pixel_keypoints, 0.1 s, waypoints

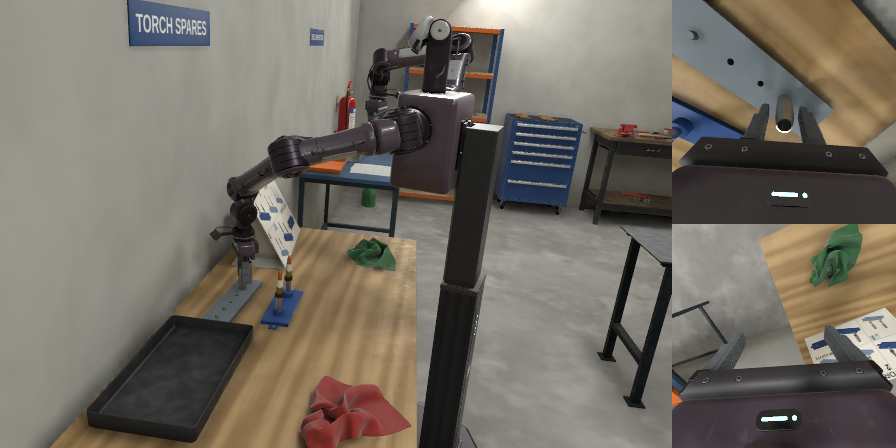R 155 -369 2177, -7 95 31, -39 26 -88, 110. L -290 161 1716, -6 95 31, -37 -32 88, 40. Base. Camera 775, 7 -95 -32

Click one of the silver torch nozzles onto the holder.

R541314500543357500532362500 L407526502405574502409585502 B500499500
